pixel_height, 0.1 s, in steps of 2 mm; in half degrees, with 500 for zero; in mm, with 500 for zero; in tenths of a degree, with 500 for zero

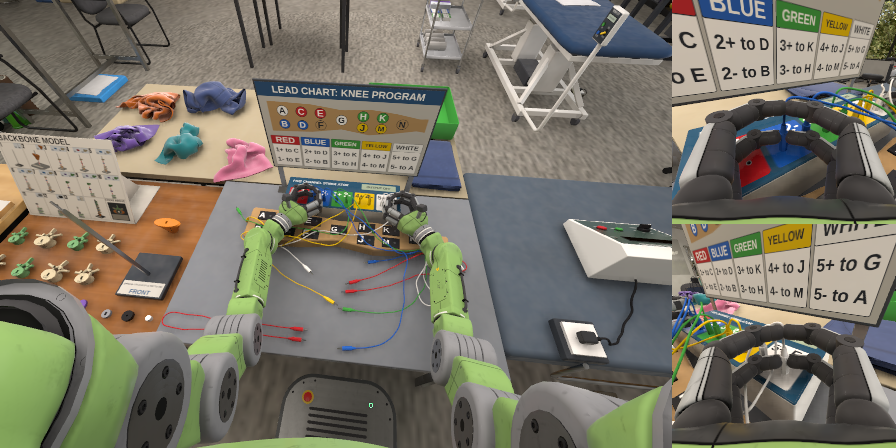R 182 669 574, -47 1 88, 88 0 47, 0, tips 18 -6 130, 18 5 131, -18 10 129, -18 -10 129. L -68 667 603, 59 0 80, 80 0 -59, 0, tips 18 6 131, 18 -4 131, -18 -10 130, -18 10 130. Base. Camera 1541, 0 82 57, 100 0 0

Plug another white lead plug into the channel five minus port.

R391197436500500500500t500511491i500481485m500481487r500518487 L315190437500500500500t500482485i500528476m500527480r500474480
